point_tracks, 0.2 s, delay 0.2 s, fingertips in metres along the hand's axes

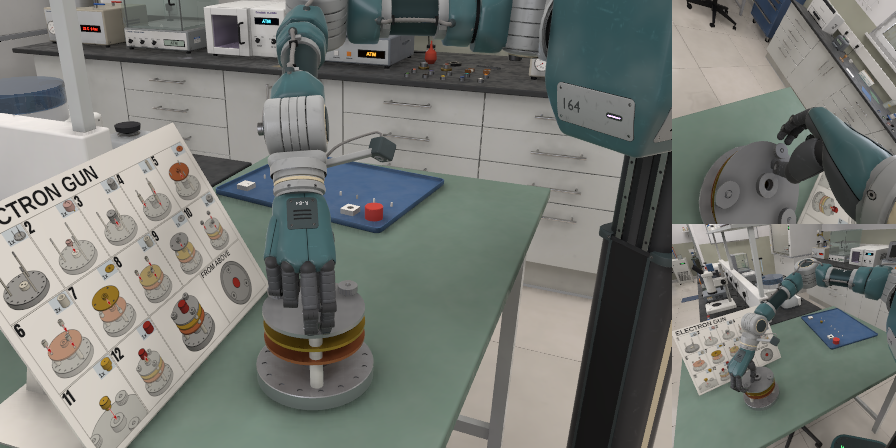R -22 104 744, 1 92 40, 8 40 -91, 31, tips 15 24 124, 23 70 125, 6 70 125, -10 40 66, -22 39 60. Base. Camera 523, -1 -91 -41
0: (313.8, 217.2, 0.695)
1: (315.4, 300.9, 0.767)
2: (317.5, 323.9, 0.720)
3 thumb: (0.015, 0.024, 0.124)
4 index: (0.023, 0.070, 0.125)
5 middle: (0.006, 0.070, 0.125)
6 ring: (-0.010, 0.040, 0.066)
7 little: (-0.022, 0.039, 0.060)
base: (0.000, 0.000, 0.000)

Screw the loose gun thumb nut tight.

0: (312.9, 218.7, 0.698)
1: (302.4, 304.4, 0.764)
2: (329.2, 321.8, 0.729)
4 index: (0.023, 0.069, 0.125)
5 middle: (0.006, 0.069, 0.125)
7 little: (-0.021, 0.039, 0.060)
